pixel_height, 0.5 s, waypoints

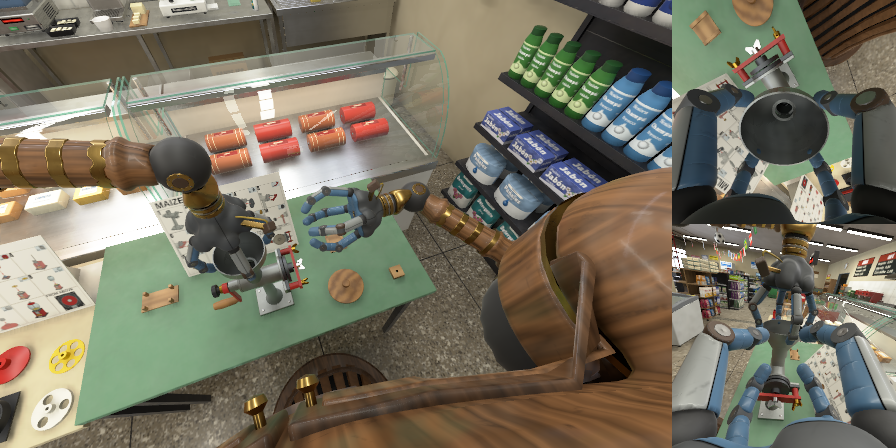R -57 522 353, -94 0 -33, -26 60 75, 66, tips 0 -42 179, 43 0 179, 0 43 179, -43 0 179. L -234 552 294, 0 100 0, 55 0 -83, 116, tips 0 68 179, 68 0 179, -1 -67 179, -67 0 178. Base. Camera 900, 0 83 56, 100 0 0

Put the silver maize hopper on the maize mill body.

R312225378499500498499t500500500i500500500m500500500r499500500 L239252345500500500485t500485498i476499496m500524496r524498496 B500500500
